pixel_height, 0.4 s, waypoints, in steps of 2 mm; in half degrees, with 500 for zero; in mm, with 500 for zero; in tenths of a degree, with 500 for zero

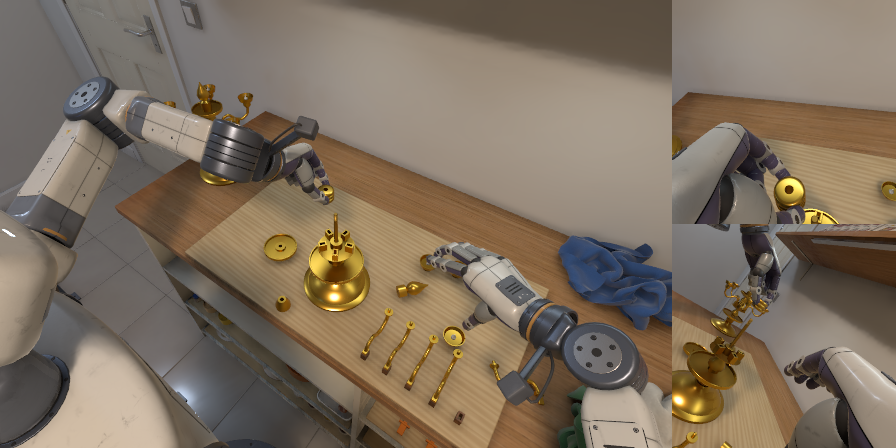R 181 512 320, -27 84 46, -42 -54 73, 96, tips 15 -12 123, 21 106 124, 4 106 125, -13 107 122, -28 104 102. L -27 458 502, 49 87 -3, -5 0 -100, 13, tips 15 -28 124, 15 -67 125, 7 -45 63, -10 -43 56, -22 -42 51. Base. Camera 1603, -1 74 67, 100 1 0

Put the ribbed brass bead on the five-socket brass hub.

R451290545t500500500 L333202566499506499487t501484495i502516495m500500500r500501500l500500500 B500500500
